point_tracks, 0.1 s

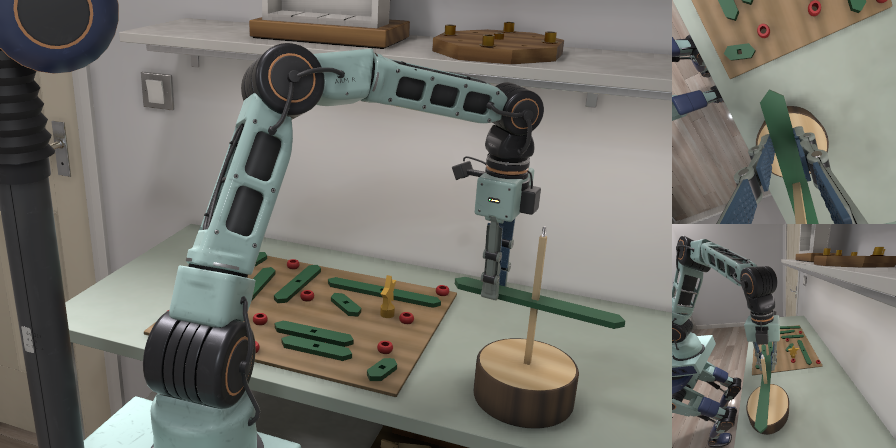R 254 91 1231, -2 93 38, 50 -32 80, 29. Base. Camera 746, 2 -93 -38
0: (501.7, 209.9, 1.185)
1: (488.9, 285.9, 1.211)
2: (499.2, 274.4, 1.250)
base: (0.000, 0.000, 0.000)

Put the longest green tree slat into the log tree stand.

0: (498.6, 236.8, 1.202)
1: (487.3, 310.1, 1.232)
2: (495.7, 300.2, 1.264)
